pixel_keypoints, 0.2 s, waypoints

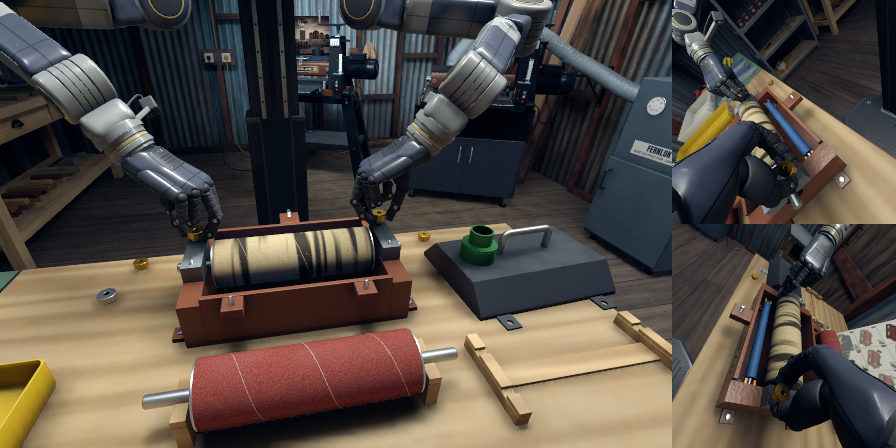R -222 10 553, -2 88 48, 99 8 -10, 18, tips 15 31 124, 24 63 125, 7 64 126, -10 42 56, -22 41 51. L 74 -18 600, 0 88 48, 100 1 -2, 18, tips 16 -30 124, 24 -63 126, 7 -63 126, -10 -42 56, -22 -42 51. Base. Camera 397, 0 -88 -48

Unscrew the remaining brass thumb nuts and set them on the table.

R344398500352508492368506507t501517495i498491497m500492497r500500500l501499501 L547380499548482506536485494t501484495i498510497m500508497r500500500l501501501 B500500500
